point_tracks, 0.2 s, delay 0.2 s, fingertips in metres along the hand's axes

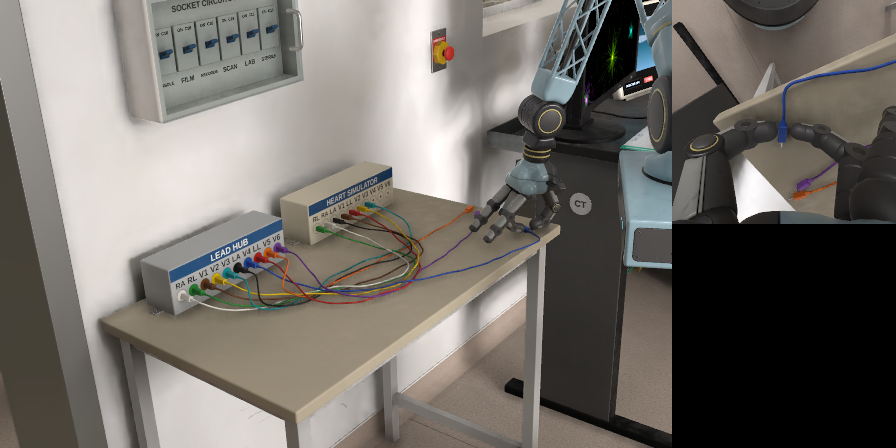R 447 12 1963, -2 91 42, -92 15 -36, 15, tips 0 -20 157, 30 124 157, 0 18 160, -30 125 157. Base. Camera 799, -6 -92 -38
0: (531.9, 180.6, 1.912)
1: (532.0, 227.0, 1.969)
2: (519.5, 229.2, 1.957)
3 thumb: (0.000, -0.020, 0.157)
4 index: (0.030, 0.124, 0.157)
5 middle: (0.000, 0.018, 0.160)
6 ring: (-0.030, 0.125, 0.157)
base: (0.000, 0.000, 0.000)

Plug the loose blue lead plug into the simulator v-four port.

0: (532.0, 182.8, 1.914)
1: (531.5, 229.1, 1.971)
2: (520.2, 231.1, 1.960)
3 thumb: (0.000, -0.017, 0.157)
5 middle: (0.000, 0.015, 0.160)
